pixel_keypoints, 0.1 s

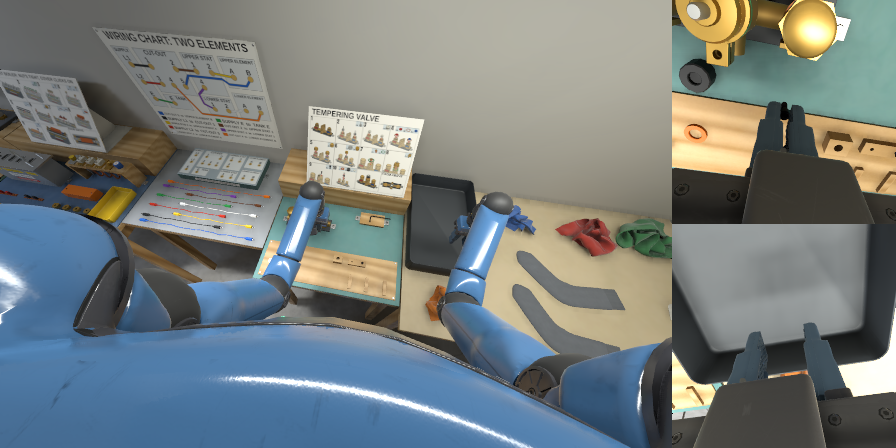R 448 59 820, 0 50 87, 98 16 -9, 36. L -74 14 896, 0 50 87, 98 16 -10, 8. Base. Head 11 60. Camera 882, 0 -50 -87

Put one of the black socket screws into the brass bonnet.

R638498500 L469466506474493507470492505 B500500500 E500500
